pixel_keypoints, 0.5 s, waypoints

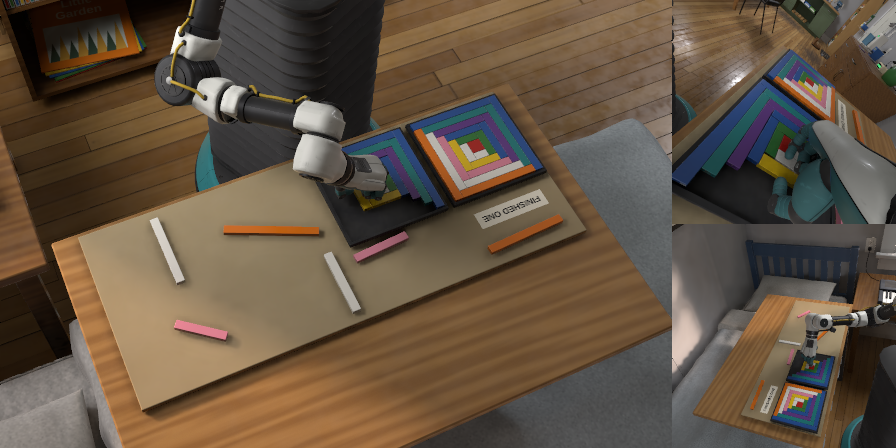R 45 -64 1828, -5 49 87, 91 -34 24, 13, tips 18 27 107, 17 68 108, 6 43 72, -10 41 64, -21 39 57. Base. Camera 1563, 4 -51 -86

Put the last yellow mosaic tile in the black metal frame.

R527398494513454494531444494t500500500i499499500m500501501r500500502l500500502 B500500500
